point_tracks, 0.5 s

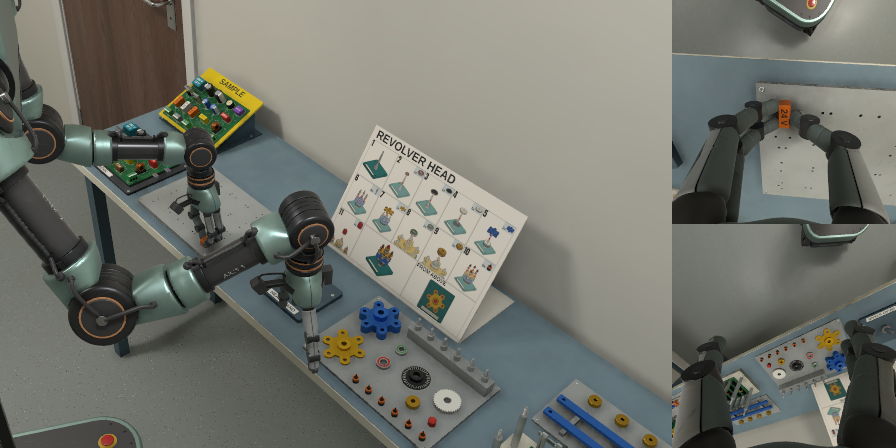R -58 176 1353, -6 77 64, -30 -62 72, 126, tips 0 -75 146, 12 74 147, -12 74 147. L -294 29 1856, -2 80 60, -68 -45 57, 10, tips 0 15 146, 12 -13 147, -12 -12 148. Base. Camera 1245, 6 -77 -64
0: (302.5, 276.6, 1.277)
1: (312.5, 362.1, 1.301)
2: (288.5, 298.7, 1.406)
3: (0.000, -0.075, 0.146)
4: (0.012, 0.074, 0.147)
5: (-0.012, 0.074, 0.147)
10: (201.5, 192.3, 1.784)
11: (201.7, 232.5, 1.865)
12: (209.5, 238.7, 1.848)
13: (0.000, 0.015, 0.146)
14: (0.012, -0.013, 0.147)
15: (-0.012, -0.012, 0.148)
base: (0.000, 0.000, 0.000)

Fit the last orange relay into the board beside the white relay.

0: (302.4, 276.6, 1.277)
1: (312.5, 362.0, 1.301)
2: (288.5, 298.7, 1.406)
10: (200.2, 185.9, 1.776)
11: (201.7, 227.6, 1.854)
12: (206.9, 231.6, 1.843)
13: (0.000, 0.006, 0.142)
14: (0.012, -0.007, 0.144)
15: (-0.012, -0.005, 0.144)
base: (0.000, 0.000, -0.001)
